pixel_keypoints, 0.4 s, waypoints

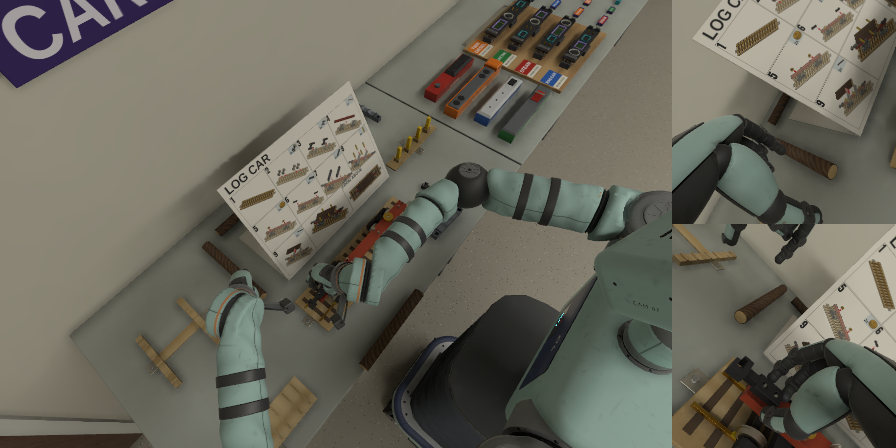R -26 145 816, 1 52 86, -75 -56 35, 17, tips 13 23 104, 26 57 105, 5 49 102. L -175 149 756, 4 49 87, 41 78 -47, 41, tips 13 -2 105, 12 -76 106, 5 -37 62. Base. Camera 1711, -4 -49 -87

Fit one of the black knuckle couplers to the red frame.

R484559491495603490480584494t500497501i494501500m501511504 L400572501420622502412588499t499500500i500500500m500500500 B500500500
